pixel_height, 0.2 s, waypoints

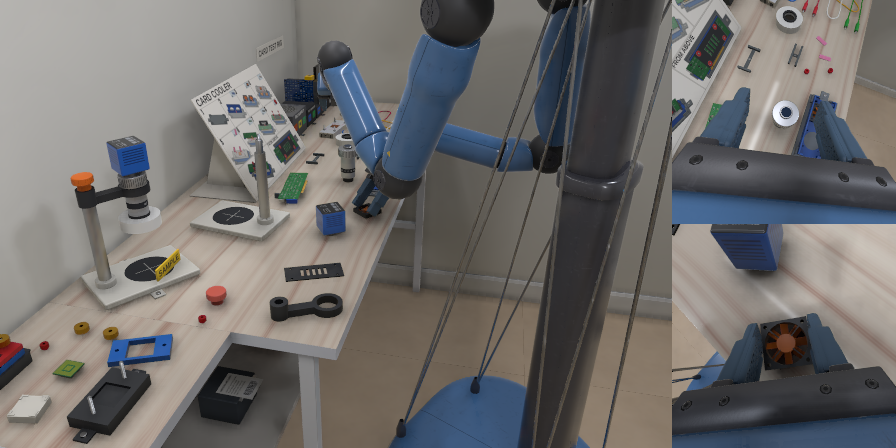R 60 620 1315, -56 72 -41, -59 0 81, 49. L 2 418 1505, 5 67 74, 100 0 -7, 70. Base. Camera 646, -1 45 89, 100 2 0

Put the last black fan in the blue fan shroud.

R365198043501500500494 L339104227 B500500500
